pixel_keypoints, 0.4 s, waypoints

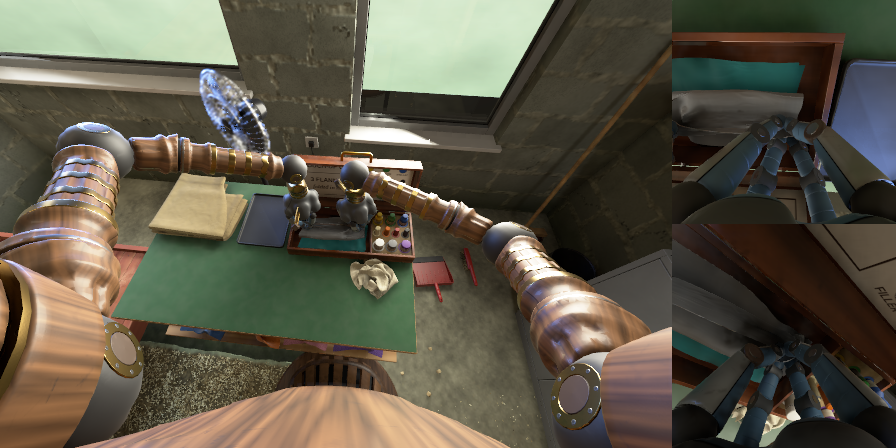R 78 5 975, 9 51 86, 97 13 -18, 0, tips 0 -8 180, 10 0 181, 0 11 184, -10 2 183. L -110 -5 983, 5 54 84, -75 58 -32, 0, tips 0 11 181, 12 4 184, -1 -7 182, -11 1 182. Camera 1708, 0 -53 -85

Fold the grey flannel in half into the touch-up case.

R519470501517497501522498501t500527481i461500470m500454467r544498469 L465464500468495500472490500t500470480i455496467m501543470r542499469
